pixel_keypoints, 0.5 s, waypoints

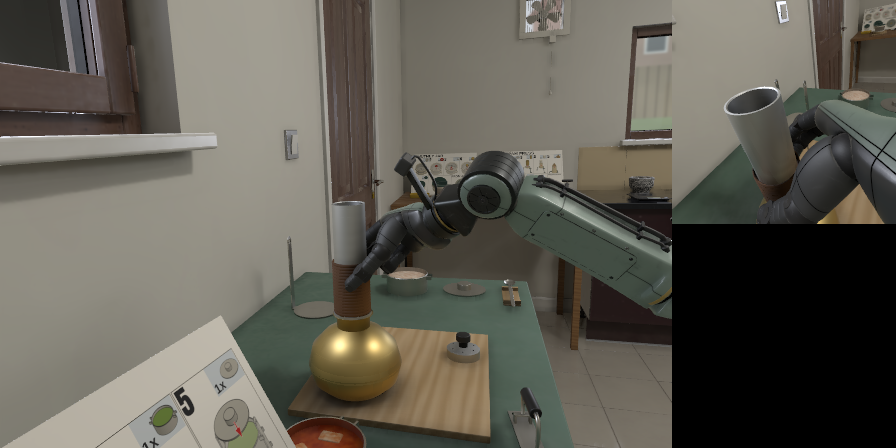R 30 76 758, -69 71 16, 3 -19 98, 76, tips 19 7 149, 31 103 150, 8 102 150, -13 48 74. Camera 426, -5 -98 -19

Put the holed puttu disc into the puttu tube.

R578486499526579495524553503t500498500i500504500m500504500r500500506
